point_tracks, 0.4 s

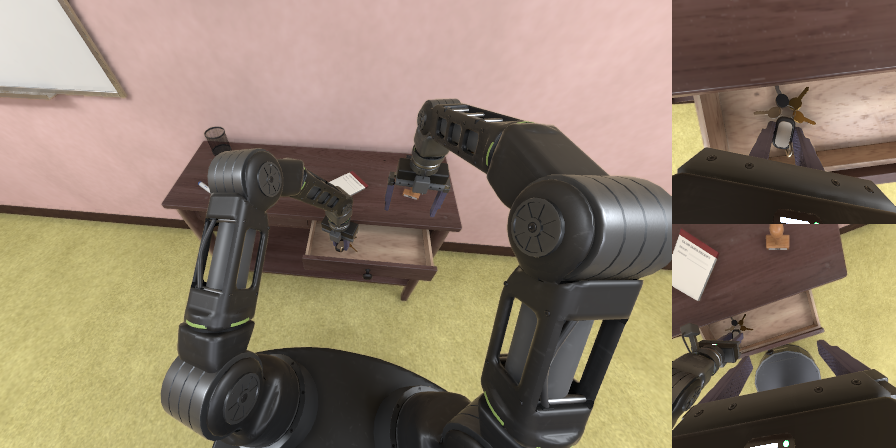R 199 -43 717, 0 61 79, 98 15 -12, 110. L 19 73 953, 5 52 85, 90 35 -26, 31. Camera 1503, 0 -61 -79
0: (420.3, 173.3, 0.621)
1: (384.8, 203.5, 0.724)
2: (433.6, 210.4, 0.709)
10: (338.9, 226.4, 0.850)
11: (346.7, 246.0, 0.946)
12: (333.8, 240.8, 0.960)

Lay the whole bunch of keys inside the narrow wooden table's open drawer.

0: (420.3, 173.3, 0.621)
1: (384.8, 203.5, 0.724)
2: (433.7, 210.5, 0.709)
10: (336.9, 235.0, 0.863)
11: (342.6, 248.3, 0.969)
12: (337.6, 246.2, 0.974)
